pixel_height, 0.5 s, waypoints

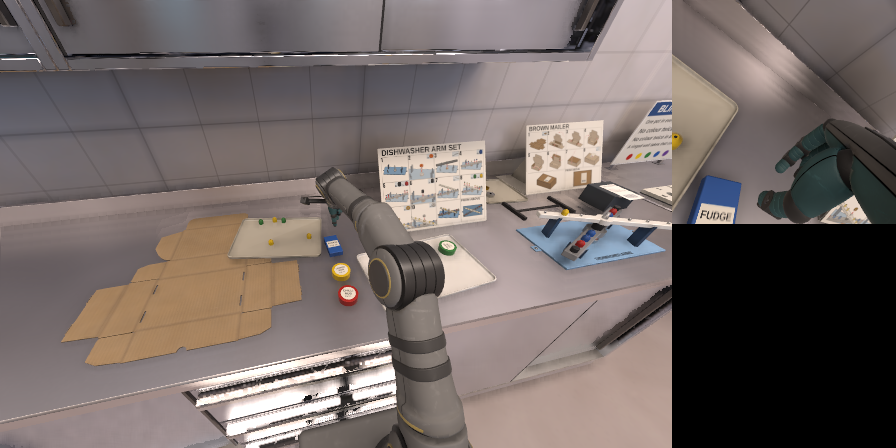R 1 471 639, 1 100 0, 21 0 98, 13, tips 13 21 104, 13 57 105, 5 37 62. Base. Camera 564, 0 61 80, 100 0 0

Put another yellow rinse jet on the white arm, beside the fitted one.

R311225054500473501501t500500501i500500500m500500500 B500500500
